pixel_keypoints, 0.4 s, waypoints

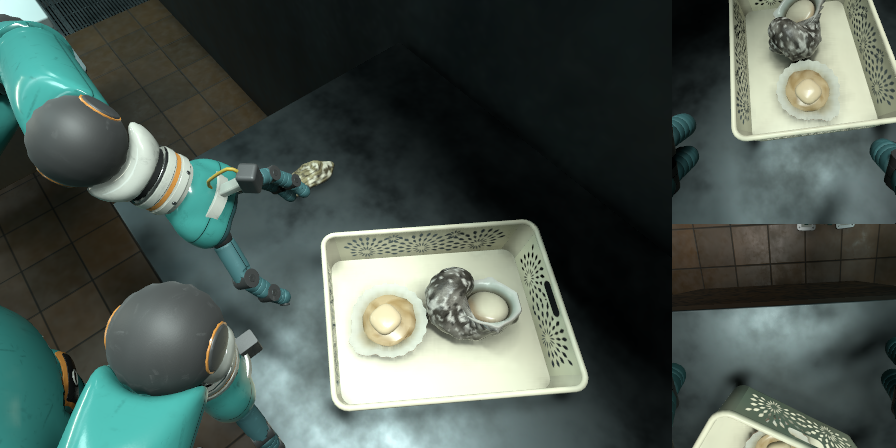R -108 186 491, 0 48 88, -62 -69 38, 126, tips 0 -75 146, 12 74 147, -12 74 147. L -58 19 514, 63 36 68, -8 91 -41, 114, tips 0 66 145, 12 -65 147, -12 -65 146. Camera 1563, 0 -48 -88

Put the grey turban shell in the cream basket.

R376717501 L350453488428599496444445494t500500500i500500500m500500500
